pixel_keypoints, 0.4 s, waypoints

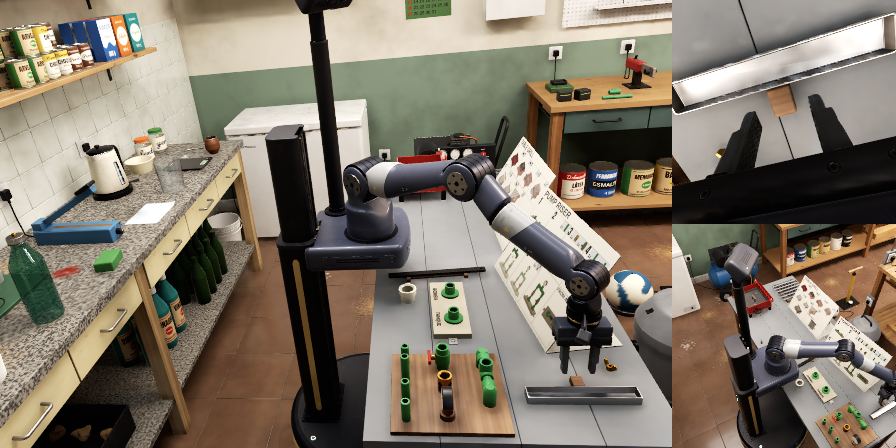R 544 321 1158, 9 92 38, -99 4 14, 48. Base. Camera 914, -10 -89 -44

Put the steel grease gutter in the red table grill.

R743667520754732518723732518 B500500500
